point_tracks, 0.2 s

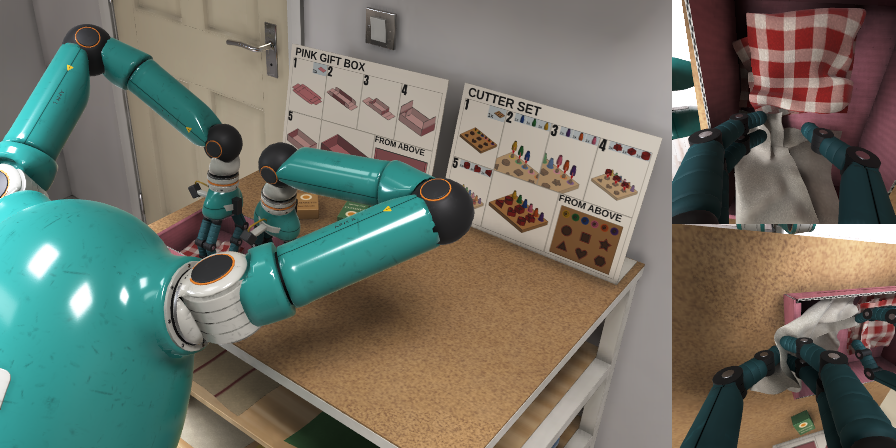R -112 72 1396, -9 72 69, -79 -48 39, 0, tips 0 -8 146, 12 4 147, -12 3 148. L -223 58 1514, -6 88 47, 58 -35 74, 38, tips 0 28 146, 12 -27 146, -12 -27 146. Base. Camera 897, 0 -85 -53
0: (276.7, 214.8, 1.313)
1: (278.1, 265.0, 1.392)
2: (269.9, 259.5, 1.400)
3: (0.000, -0.008, 0.146)
4: (0.012, 0.004, 0.147)
5: (-0.012, 0.003, 0.148)
10: (222.4, 198.0, 1.458)
11: (232.8, 246.8, 1.535)
12: (212.8, 257.8, 1.492)
13: (0.000, 0.028, 0.146)
14: (0.012, -0.027, 0.146)
15: (-0.012, -0.027, 0.146)
base: (0.000, 0.000, 0.000)

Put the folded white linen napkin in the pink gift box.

0: (276.7, 214.7, 1.313)
1: (278.1, 264.9, 1.392)
2: (269.9, 259.5, 1.400)
3: (0.000, 0.012, 0.136)
4: (0.012, -0.012, 0.139)
5: (-0.012, -0.013, 0.139)
10: (223.9, 197.5, 1.460)
11: (233.2, 247.3, 1.535)
12: (213.1, 257.5, 1.491)
